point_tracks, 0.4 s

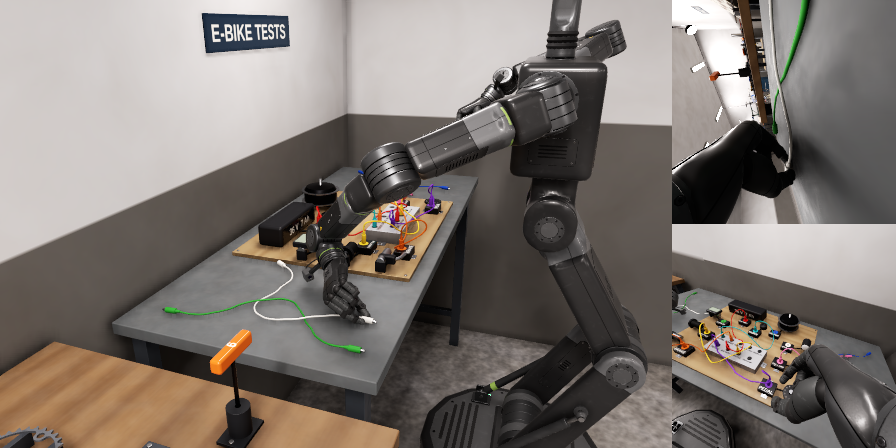R 429 -288 1693, -12 99 -9, -95 -9 31, 11, tips 15 29 125, 15 65 126, 6 44 74, -10 41 66, -21 39 60. L 57 204 1128, 73 66 -17, 46 -30 83, 3, tips 14 -33 124, 16 -58 125, 6 -44 64, -10 -41 56, -22 -41 52. Base. Camera 1421, -2 -94 -35
0: (469.3, 100.1, 1.704)
1: (470.5, 135.6, 1.688)
2: (460.8, 135.2, 1.698)
3: (0.015, 0.029, 0.125)
4: (0.015, 0.065, 0.126)
5: (0.006, 0.044, 0.074)
6: (-0.010, 0.041, 0.066)
7: (-0.021, 0.039, 0.060)
10: (321.1, 278.8, 1.149)
11: (363.0, 313.7, 1.138)
12: (358.6, 318.3, 1.119)
13: (0.014, -0.033, 0.124)
14: (0.016, -0.058, 0.125)
15: (0.006, -0.044, 0.064)
16: (-0.010, -0.041, 0.056)
17: (-0.022, -0.041, 0.052)
base: (0.000, 0.000, 0.000)

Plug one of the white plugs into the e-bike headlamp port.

4: (0.015, 0.066, 0.126)
5: (0.006, 0.044, 0.073)
7: (-0.021, 0.038, 0.059)
10: (321.0, 278.8, 1.149)
11: (363.6, 313.1, 1.140)
12: (358.0, 319.0, 1.117)
13: (0.014, -0.029, 0.124)
14: (0.015, -0.062, 0.125)
15: (0.006, -0.044, 0.065)
16: (-0.009, -0.041, 0.056)
